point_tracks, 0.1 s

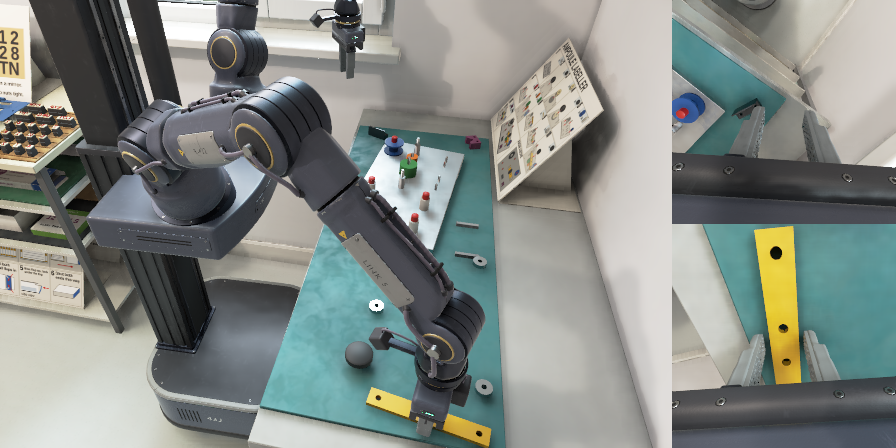R 141 292 719, 1 75 66, 36 -62 70, 39. L 29 -421 1283, 0 75 66, -34 -62 71, 38. Base. Camera 714, 0 -75 -66
0: (437.5, 370.5, 0.640)
1: (422.4, 430.6, 0.699)
2: (431.0, 396.1, 0.740)
10: (346.4, 24.1, 1.204)
11: (342.1, 65.3, 1.303)
12: (349.6, 73.5, 1.262)
base: (0.000, 0.000, 0.000)

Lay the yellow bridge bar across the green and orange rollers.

0: (437.6, 370.3, 0.640)
1: (425.5, 418.7, 0.712)
2: (428.5, 406.9, 0.726)
10: (346.4, 24.1, 1.204)
11: (342.1, 65.4, 1.303)
12: (349.6, 73.5, 1.262)
